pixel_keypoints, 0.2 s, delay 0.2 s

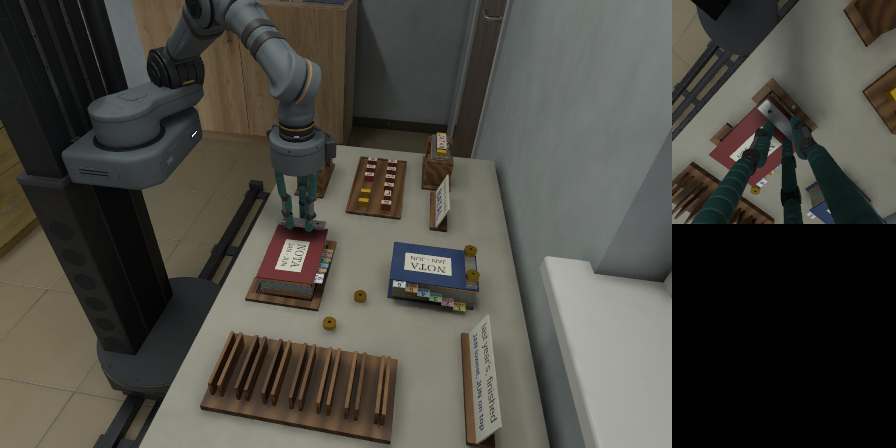R -74 -8 926, -2 77 63, 18 -62 76, 30. Base. Camera 655, 2 -78 -62

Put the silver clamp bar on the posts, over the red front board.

R462424504462505507467487500 B500500500
